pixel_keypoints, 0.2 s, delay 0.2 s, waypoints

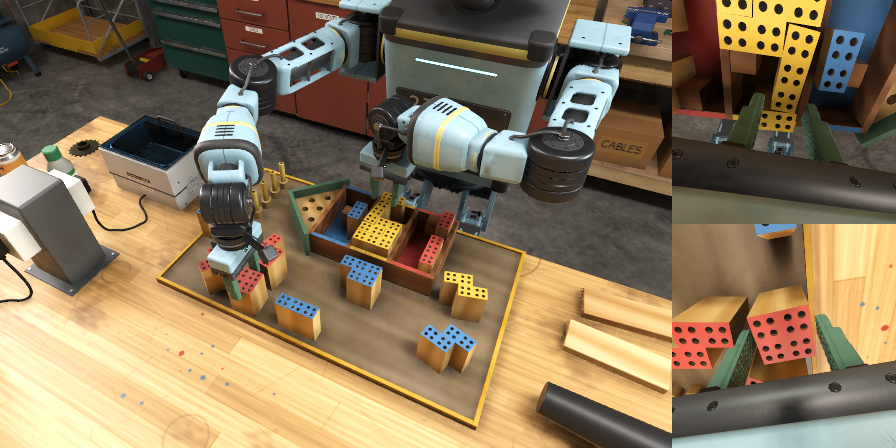R -181 112 894, 2 71 71, -38 66 -65, 64. L 111 -62 1019, 2 70 72, -84 -38 39, 41. Base. Camera 800, -2 -71 -71

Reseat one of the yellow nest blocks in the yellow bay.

R398521500419560500398606500 L550404514535459513558473513 B500501500
